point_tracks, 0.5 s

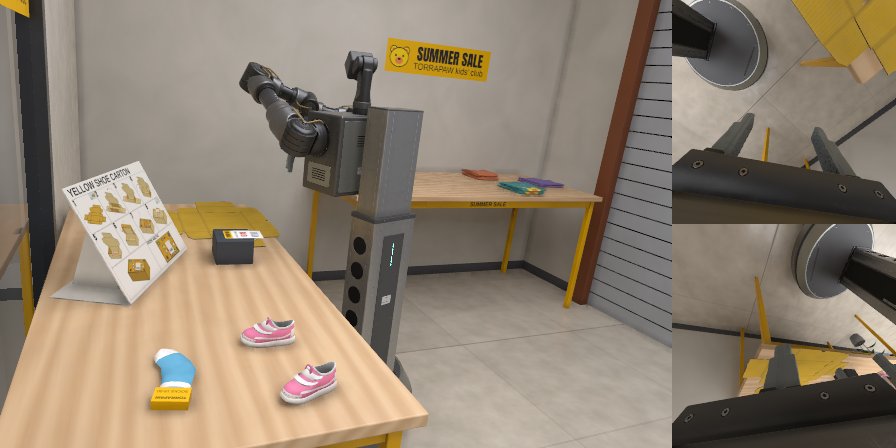R -212 -261 2313, -23 95 -22, 86 10 -50, 0. L -156 -216 2145, -15 94 30, -81 -30 51, 80. Base. Camera 550, 9 -96 -27
0: (294.5, 140.6, 2.339)
1: (286.0, 164.9, 2.318)
2: (289.6, 165.0, 2.308)
10: (301.4, 142.5, 2.109)
11: (288.4, 168.1, 2.170)
12: (306.9, 173.9, 2.119)
base: (0.000, 0.000, 0.000)

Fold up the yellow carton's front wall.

0: (294.1, 140.6, 2.338)
1: (285.6, 164.9, 2.317)
2: (289.3, 165.1, 2.307)
10: (301.1, 142.5, 2.108)
11: (288.1, 168.1, 2.169)
12: (306.6, 174.0, 2.118)
base: (0.127, 0.018, 0.289)
